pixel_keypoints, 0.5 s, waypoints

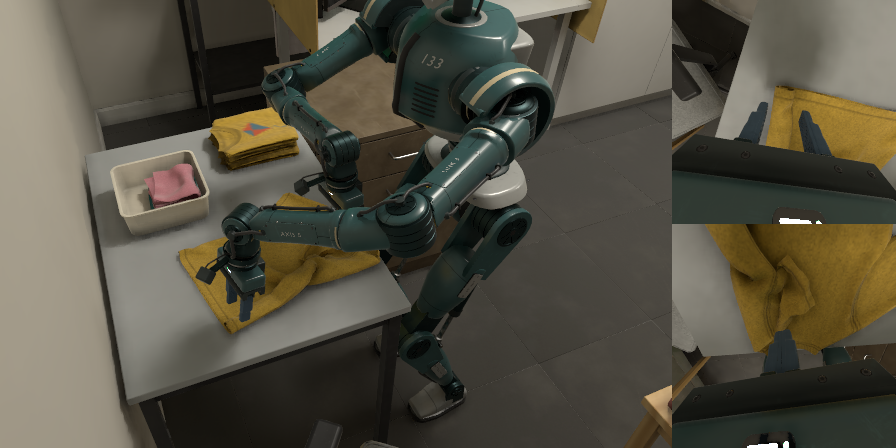R 10 4 1320, 0 72 69, -51 -59 62, 0. L -194 164 1196, -14 79 60, -57 -56 60, 45. Base. Camera 988, 0 -73 -68

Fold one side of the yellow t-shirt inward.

R517474500518538500513530499 L405567513
